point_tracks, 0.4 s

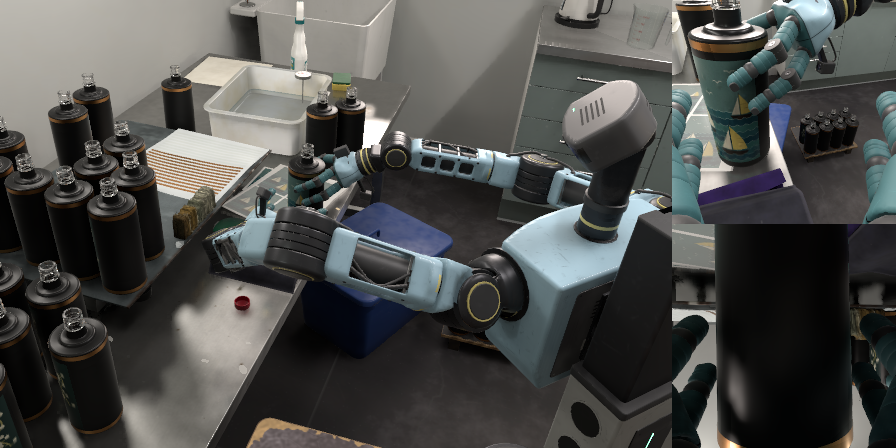R -65 -95 1458, -89 29 34, -13 55 -82, 95, tips 19 -55 131, 19 56 132, -19 56 132, -19 -56 132. L -86 -29 1333, 53 -35 77, 84 34 -43, 112, tips 18 66 131, 19 -66 131, -19 -66 131, -19 66 131. Camera 885, 5 -82 -57
0: (354.1, 164.8, 1.417)
1: (310.9, 169.7, 1.505)
2: (302.5, 194.5, 1.411)
3: (0.019, -0.055, 0.131)
4: (0.019, 0.056, 0.132)
5: (-0.019, 0.056, 0.132)
6: (-0.019, -0.056, 0.132)
10: (258.1, 229.5, 1.241)
11: (319.9, 219.8, 1.305)
12: (269.2, 199.2, 1.362)
13: (0.018, 0.066, 0.131)
14: (0.019, -0.066, 0.131)
15: (-0.019, -0.066, 0.131)
16: (-0.019, 0.066, 0.131)

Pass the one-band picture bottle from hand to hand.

0: (350.5, 165.0, 1.419)
1: (307.4, 170.6, 1.503)
2: (299.3, 193.0, 1.418)
3: (0.019, -0.049, 0.131)
4: (0.019, 0.050, 0.131)
5: (-0.019, 0.050, 0.131)
6: (-0.019, -0.050, 0.131)
10: (258.3, 229.3, 1.241)
11: (320.1, 219.7, 1.305)
12: (269.4, 199.1, 1.361)
